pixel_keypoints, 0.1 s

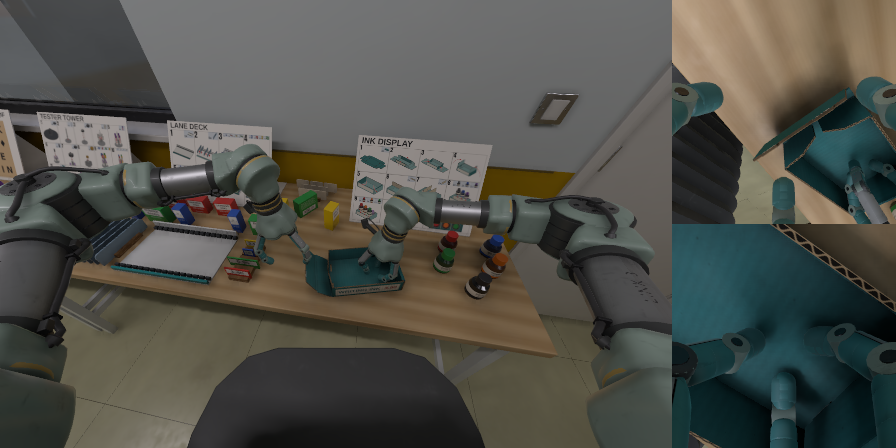R 115 136 657, -17 72 67, 98 3 21, 31, tips 0 -23 146, 21 12 147, -20 12 146. L -119 69 578, 14 71 69, 8 -71 70, 95, tips 0 60 147, 45 -26 147, -47 -27 147. Base. Head 0 44. Camera 1413, 0 -72 -69

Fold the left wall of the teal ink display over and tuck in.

R551533516528573512547572515t500500500i504505502m492506505 L435487509462517488441559532t500492500i490506500m509506500 B500500500
